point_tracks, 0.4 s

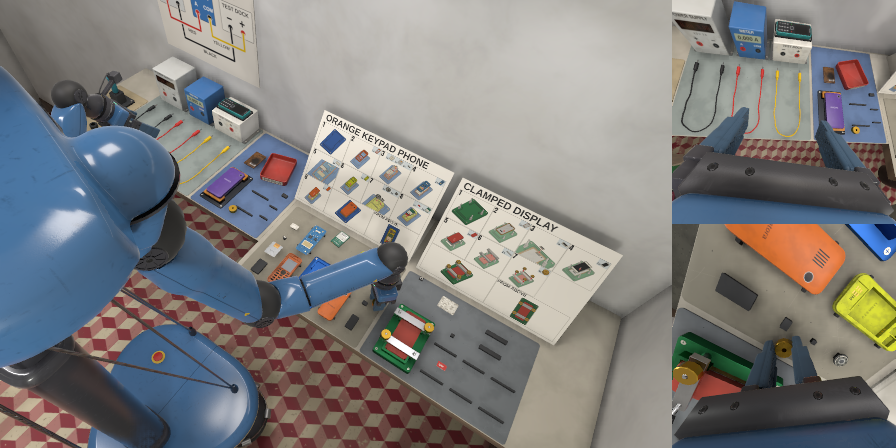R 112 212 1172, -8 59 80, -20 -80 57, 25. L -552 -285 1221, 35 7 94, 78 54 -33, 94. Base. Camera 1879, 8 -60 -80
0: (383.3, 279.0, 1.076)
1: (378.0, 307.9, 1.160)
2: (373.9, 293.2, 1.185)
10: (105.9, 109.4, 1.109)
11: (154.2, 132.4, 1.202)
12: (129.2, 113.9, 1.240)
base: (0.000, 0.000, 0.000)

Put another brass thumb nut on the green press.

0: (388.3, 269.1, 1.030)
1: (382.4, 297.7, 1.117)
2: (378.4, 287.2, 1.135)
10: (105.8, 109.4, 1.109)
11: (154.2, 132.3, 1.203)
12: (129.1, 113.8, 1.240)
